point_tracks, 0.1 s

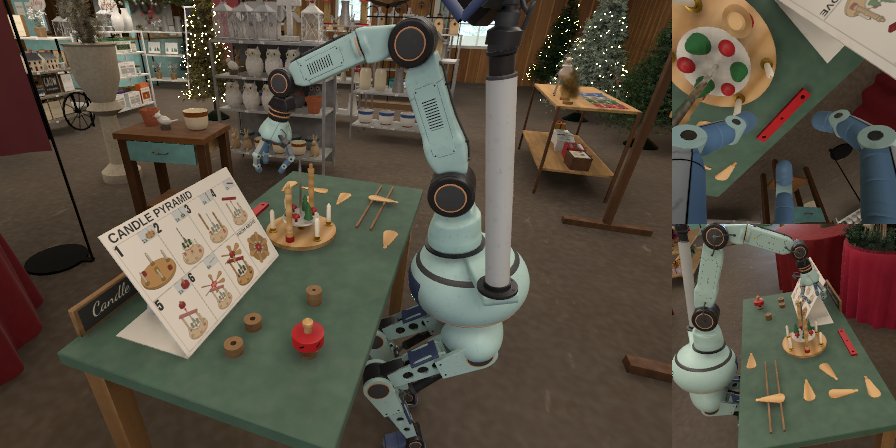R -203 -178 1135, -27 81 52, -95 -30 -4, 61, tips 0 -38 146, 33 19 146, -33 19 146. Base. Camera 624, 2 -88 -47
0: (275.5, 127.1, 1.073)
1: (280.9, 168.4, 1.137)
2: (255.4, 160.4, 1.134)
3: (0.000, -0.038, 0.146)
4: (0.033, 0.019, 0.146)
5: (-0.033, 0.019, 0.146)
base: (0.000, 0.000, 0.000)

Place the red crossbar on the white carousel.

0: (268.3, 135.4, 1.115)
1: (273.1, 174.7, 1.180)
2: (249.0, 166.0, 1.180)
